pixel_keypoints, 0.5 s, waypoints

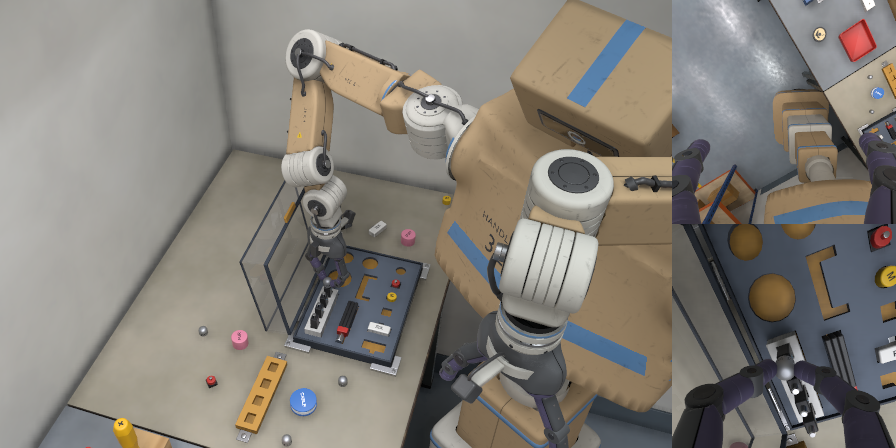R -18 114 1563, 1 70 71, 76 45 -46, 13, tips 0 -14 146, 0 16 146. L 173 201 775, -1 71 71, -66 -53 53, 126, tips 0 75 146, 0 -74 147. Base. Camera 1275, -1 -70 -71

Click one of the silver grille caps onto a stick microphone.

R490524503487578501495584504t500524487i500465479 L684683500 B500500500
